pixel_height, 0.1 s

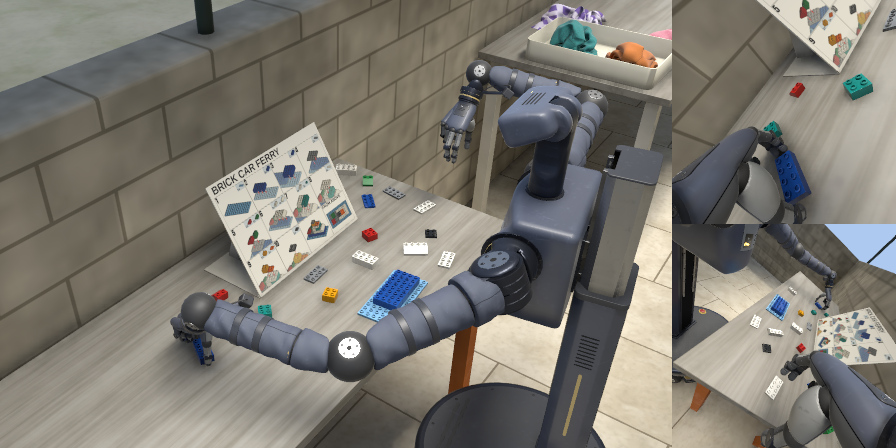R 350 1015 1813, 0 100 0, -60 0 -80, 77, tips 15 1 125, 24 93 125, 6 93 125, -10 40 66, -21 39 60. L -297 1156 1176, 0 100 -1, 42 -1 -91, 74, tips 15 -3 124, 24 -92 125, 6 -92 125, -10 -40 66, -21 -40 59. Base. Camera 1177, 0 57 82, 100 0 0

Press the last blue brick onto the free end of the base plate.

R458150162500500500501t500500500i500500500r500500499l500500500 L201346022501501500471t500487500i500513500m500513500r500500500l500500499 B500500500
